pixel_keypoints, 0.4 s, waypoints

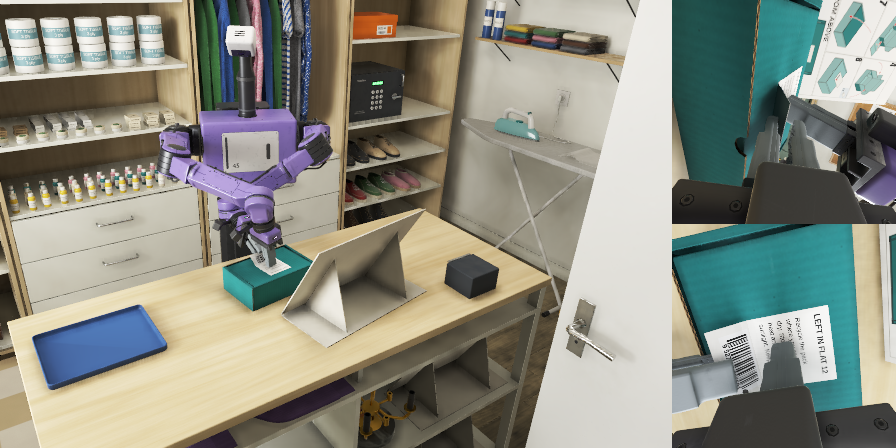R -195 113 1660, 9 84 53, 66 35 -66, 0. L -230 85 1695, 54 66 -53, 26 -73 -63, 13. Base. Camera 923, 4 -90 -44

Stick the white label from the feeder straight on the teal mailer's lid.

R428505500431552502437558498 L406487509424522512421532513 B500500500
